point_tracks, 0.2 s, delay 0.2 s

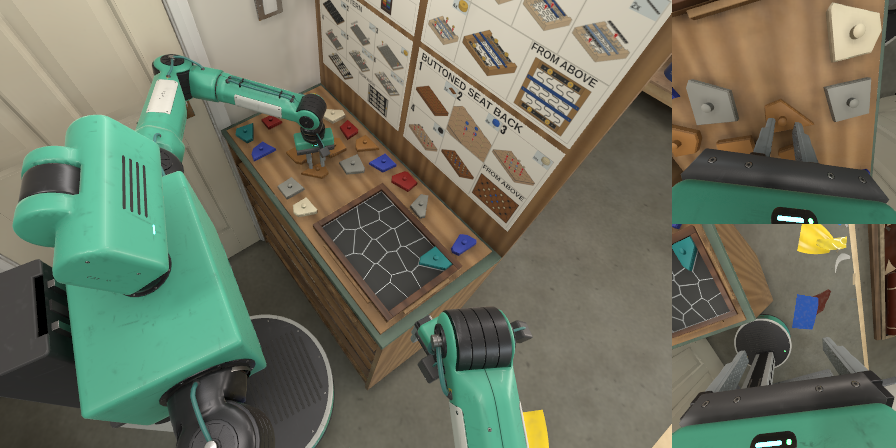R 169 244 627, 2 51 86, 44 77 -47, 110. L -61 -191 1171, 2 51 86, -98 19 -9, 27. Base. Camera 965, -2 -51 -86
0: (453.9, 352.9, 0.524)
1: (414.8, 333.3, 0.658)
2: (458.9, 406.9, 0.597)
10: (312.5, 134.7, 1.068)
11: (308.0, 163.4, 1.169)
12: (322.7, 160.9, 1.173)
base: (0.000, 0.000, 0.000)

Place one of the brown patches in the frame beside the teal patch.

0: (454.0, 353.0, 0.524)
1: (414.9, 333.3, 0.658)
2: (459.0, 406.9, 0.597)
10: (312.9, 138.3, 1.083)
11: (312.6, 165.7, 1.185)
12: (318.8, 164.6, 1.187)
